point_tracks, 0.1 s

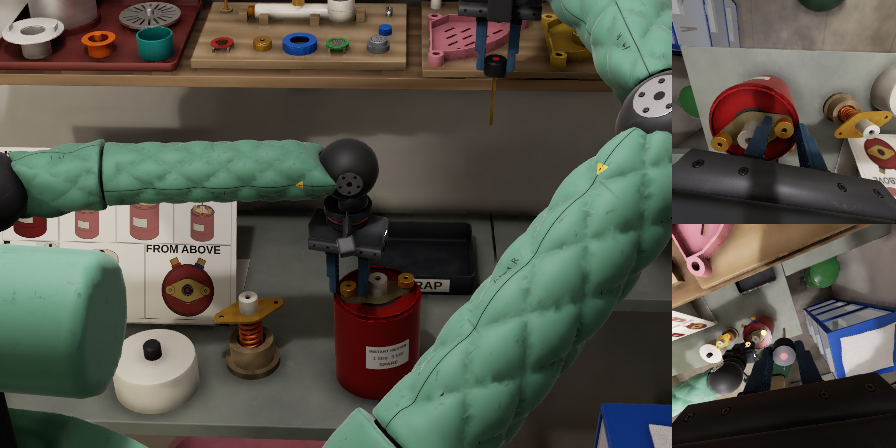R 224 -229 1476, 1 82 57, 98 9 -15, 30. L 19 93 1605, 1 82 57, -97 -14 22, 34. Camera 1182, -2 -82 -57
0: (501.6, -21.8, 1.408)
1: (476.8, 58.6, 1.480)
2: (513.0, 61.0, 1.472)
10: (347.1, 219.2, 1.536)
11: (330.6, 281.3, 1.611)
12: (364.7, 286.6, 1.599)

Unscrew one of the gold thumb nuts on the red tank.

0: (501.8, -21.8, 1.407)
1: (487.8, 59.4, 1.477)
2: (502.2, 60.3, 1.474)
10: (347.2, 219.6, 1.537)
11: (334.6, 277.2, 1.620)
12: (361.0, 291.5, 1.590)
